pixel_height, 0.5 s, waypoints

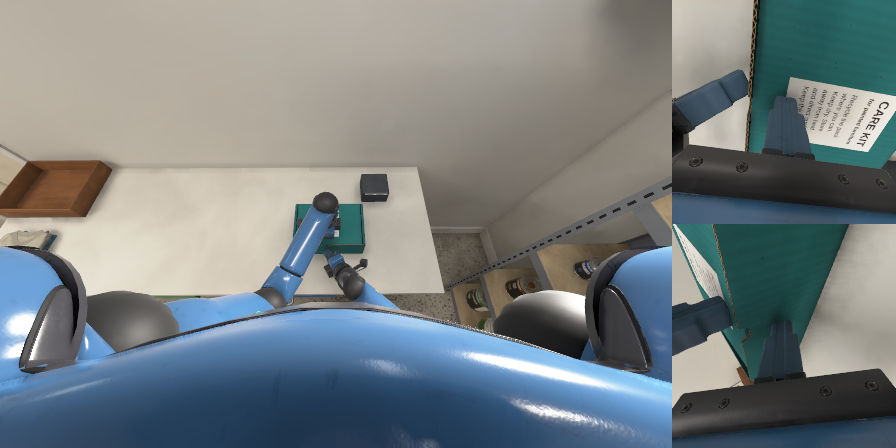R -33 830 297, -41 57 71, 28 82 -50, 0. L -30 786 354, 0 100 1, 0 -1 100, 0. Base. Head 0 63. Camera 897, 0 89 46, 100 0 0

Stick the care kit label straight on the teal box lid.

R326252067500501500503 L327231119500500500505 B500500500
